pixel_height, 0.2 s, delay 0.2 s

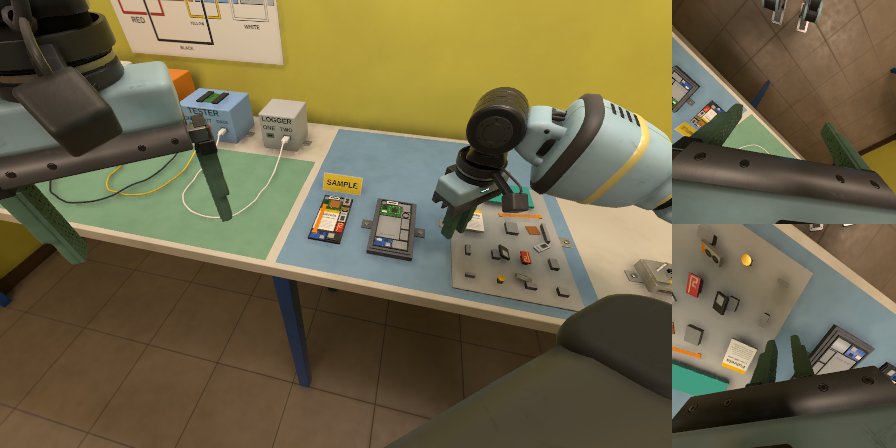R 216 399 388, 0 100 1, -87 0 -49, 20. L -162 190 189, 0 100 0, -91 0 -42, 110. Base. Camera 453, 0 71 71, 100 0 0

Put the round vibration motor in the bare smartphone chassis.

R497260047500448499500 L152224263 B500500500
